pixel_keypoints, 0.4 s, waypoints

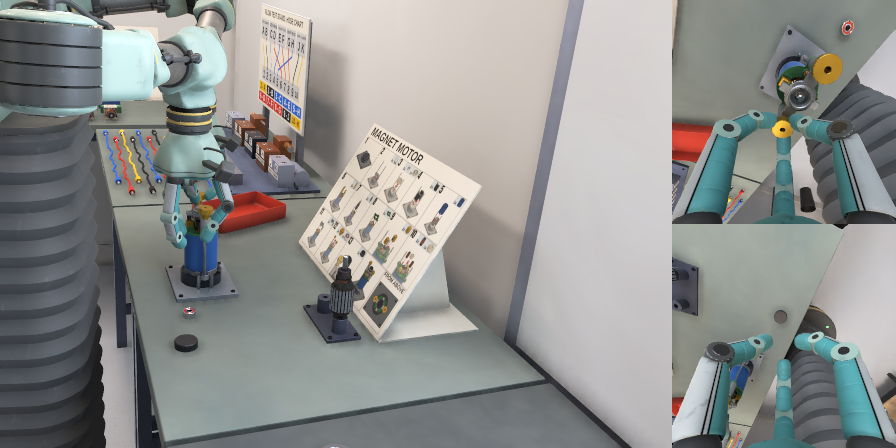R -208 12 981, -8 93 36, -98 0 -21, 30, tips 0 -23 147, 20 11 147, -19 11 146. L -250 -55 1256, -8 93 36, -15 35 -92, 17, tips 0 15 145, 15 -9 145, -15 -9 145. Base. Camera 1378, 8 -93 -36

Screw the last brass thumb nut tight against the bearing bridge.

R353389501373511501333511500t500501499i500500500m501500500 L363356499359455505365450494t500476485i470518477m531516476 B500500500
